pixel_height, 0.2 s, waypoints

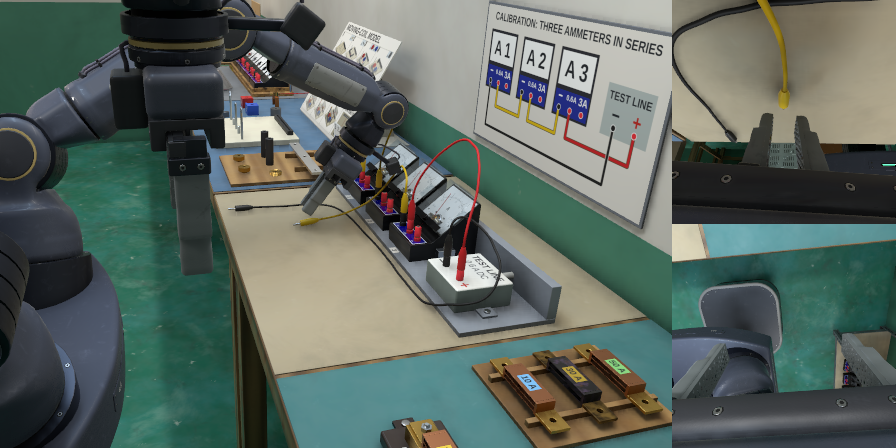R -106 196 441, 0 100 0, 28 0 -96, 110. L -36 435 1069, -57 82 -7, 12 0 -99, 21. Base. Camera 479, 1 40 91, 100 -3 0

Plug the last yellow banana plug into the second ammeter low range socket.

R189220283 L308211028501497493499 B500500500
